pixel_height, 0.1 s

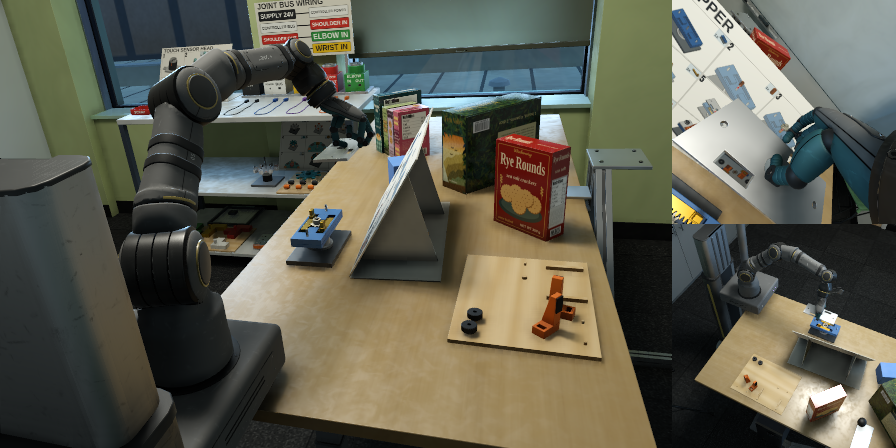R 6 328 1093, -1 100 1, 96 1 -27, 12, tips 15 21 91, 14 55 92, 5 37 53. Base. Camera 586, -4 41 91, 100 9 0

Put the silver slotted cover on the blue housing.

R338177184500502501488t500511494i502489495m500500500 B500500500
